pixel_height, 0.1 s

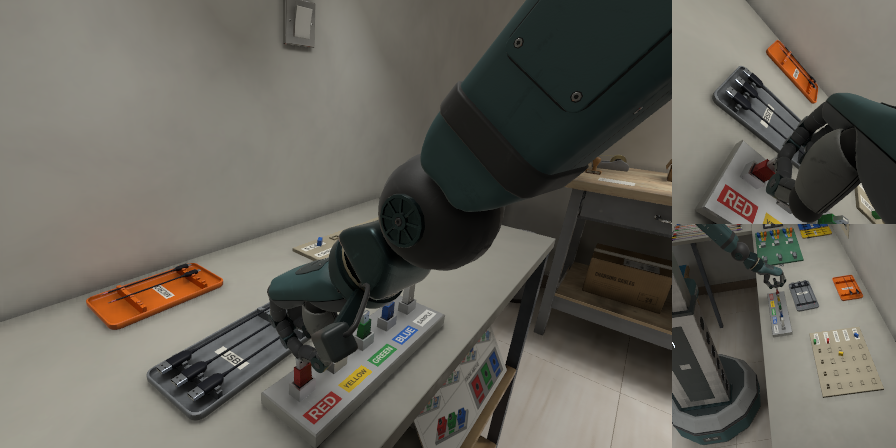R -21 271 323, 1 99 12, -72 -8 69, 0, tips 18 40 104, 20 50 105, 7 44 64. Base. Camera 328, 2 35 94, 100 -5 0

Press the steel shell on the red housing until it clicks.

R304362052499500498500t503518490i503485491m500501499 B500500500
